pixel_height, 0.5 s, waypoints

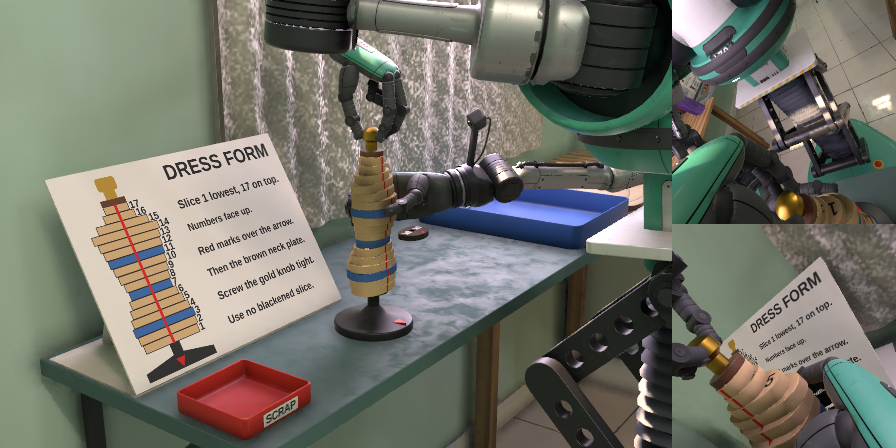R 45 307 1179, -60 17 -78, -79 1 61, 51, tips 15 13 124, 21 78 125, 4 79 125, -13 78 122, -27 78 110. L 46 198 1187, 0 100 1, -94 0 35, 19, tips 16 -29 124, 24 -62 126, 6 -64 125, -10 -42 56, -22 -42 51. Camera 496, -1 27 96, 100 2 0

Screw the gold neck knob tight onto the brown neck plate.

R371206189500500500485t501522496i499490499m501495499r500498500l500500500 L371129299500482500503t500501500i500498500m500498500r500500500l501501501
